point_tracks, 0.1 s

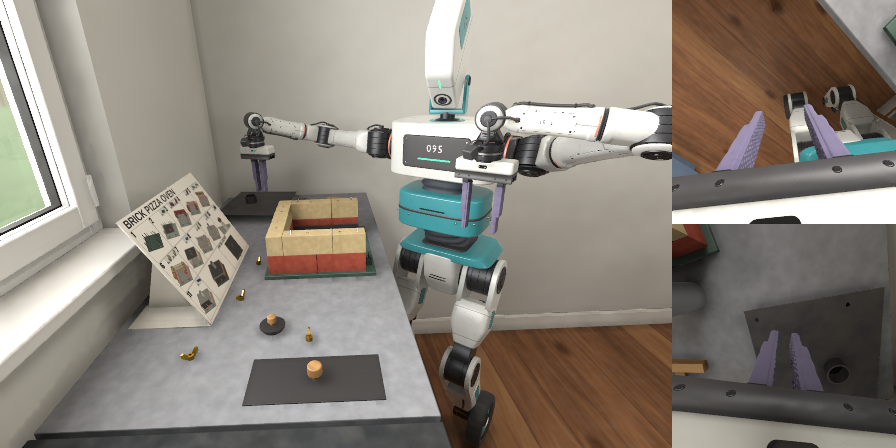R -295 -144 1441, 5 93 37, -91 -11 39, 18. L 355 3 898, 4 93 37, -78 -20 59, 59. Base. Camera 521, -3 -93 -37
0: (257.1, 157.0, 1.396)
1: (264.9, 187.3, 1.433)
2: (257.0, 186.6, 1.448)
10: (483.6, 177.0, 0.853)
11: (462.4, 220.9, 0.921)
12: (494.6, 227.4, 0.875)
base: (0.000, 0.000, 0.000)

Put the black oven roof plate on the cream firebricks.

0: (253.7, 156.5, 1.449)
1: (261.3, 185.7, 1.489)
2: (253.0, 185.3, 1.499)
10: (483.6, 176.9, 0.853)
11: (462.4, 220.8, 0.921)
12: (494.6, 227.3, 0.875)
